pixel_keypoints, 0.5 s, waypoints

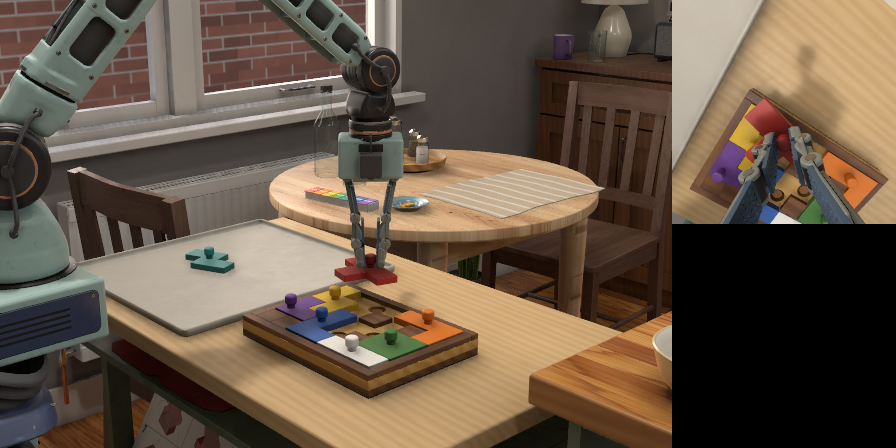R 53 44 1503, 1 96 28, 100 0 -2, 16. Base. Camera 578, -1 -96 -29

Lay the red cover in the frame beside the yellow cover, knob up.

R540445482529563480550560485 B500500500
